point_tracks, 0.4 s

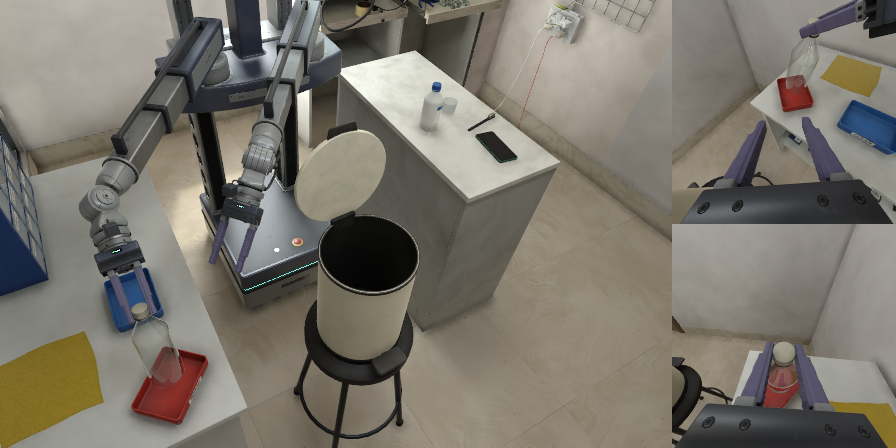R -371 171 899, 43 88 -18, -87 34 -36, 29. L -242 86 1040, -29 96 -6, -94 -27 20, 52. Camera 1028, 4 -68 -73
0: (118.9, 256.3, 0.921)
1: (153.5, 307.5, 0.908)
2: (127.3, 318.1, 0.890)
10: (241.7, 210.0, 1.047)
11: (210.9, 257.1, 1.048)
12: (240.0, 266.6, 1.033)

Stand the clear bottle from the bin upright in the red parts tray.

0: (118.4, 259.5, 0.916)
1: (152.1, 311.4, 0.902)
2: (127.8, 321.3, 0.886)
10: (241.9, 209.8, 1.047)
11: (211.0, 257.0, 1.048)
12: (240.1, 266.4, 1.033)
